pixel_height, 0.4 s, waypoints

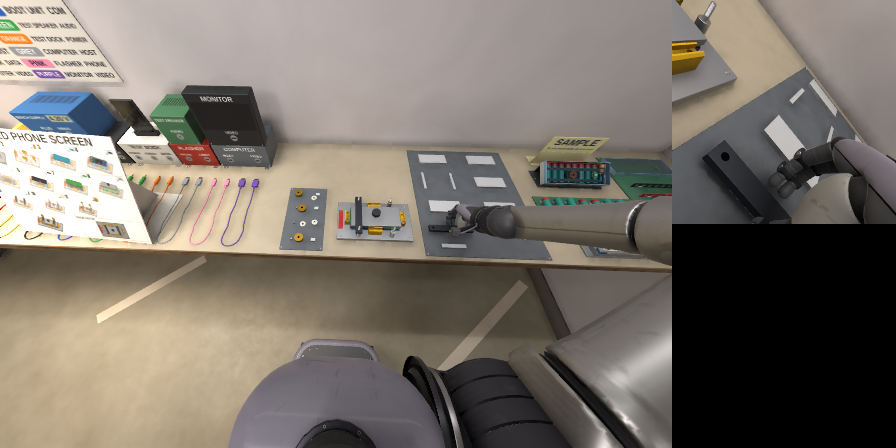R 347 570 349, 0 100 0, 4 0 100, 27, tips 13 19 105, 20 59 106, 5 59 106, -8 34 55. Base. Head 2 58. Camera 598, 0 85 53, 100 0 0

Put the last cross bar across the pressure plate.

R451226021500500500476t500507500i500490500m500491500r500500500 B500500500
